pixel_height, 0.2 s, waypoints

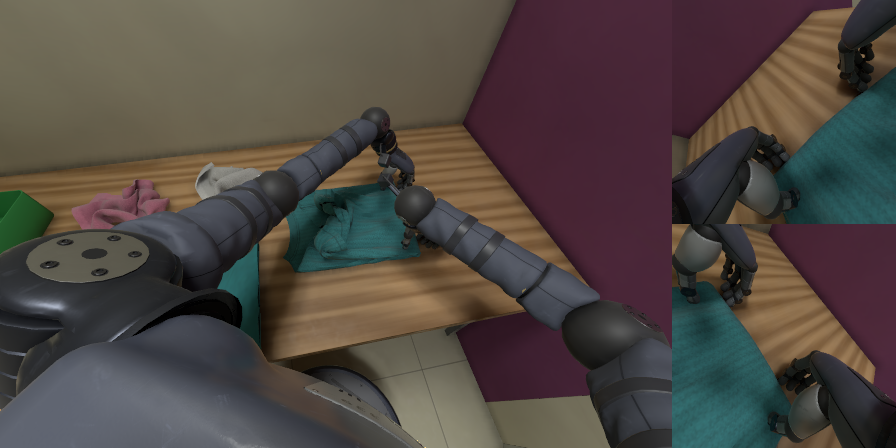R 201 582 361, -12 99 -8, 85 14 51, 38, tips 15 20 124, 21 73 125, 4 73 125, -13 74 122, -27 76 109. L 169 581 549, -14 99 -1, -99 -14 -2, 38, tips 15 -20 124, 21 -73 125, 4 -74 125, -13 -74 122, -28 -76 109. Base. Head 31 54. Camera 609, 0 81 58, 100 0 0

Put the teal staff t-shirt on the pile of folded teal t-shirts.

R412241021500500500501t500500500i500500500m500500500r500500500l499501500 L391188021500500500499t500500500i500500501m500500500r500499500l500500500 B500500500
